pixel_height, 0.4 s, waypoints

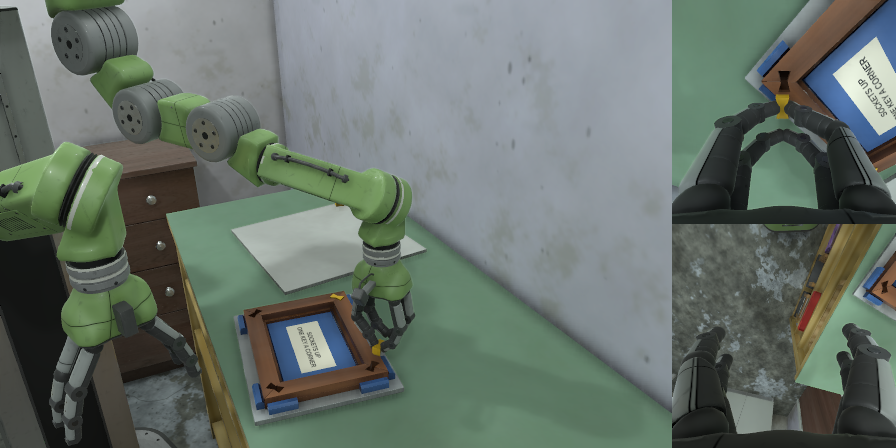R -265 448 536, 0 100 0, 73 0 69, 126, tips 18 -74 147, 18 74 147, -18 74 147, -18 -74 147. L 48 588 813, 0 100 0, -86 0 51, 1, tips 19 6 146, 18 -11 146, -18 -5 145, -18 4 145. Base. Camera 653, -2 42 91, 100 5 0

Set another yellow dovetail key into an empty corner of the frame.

R129390205500500500500 L376346057500501499499t500471481i500542470m500537472r500464472 B500500500
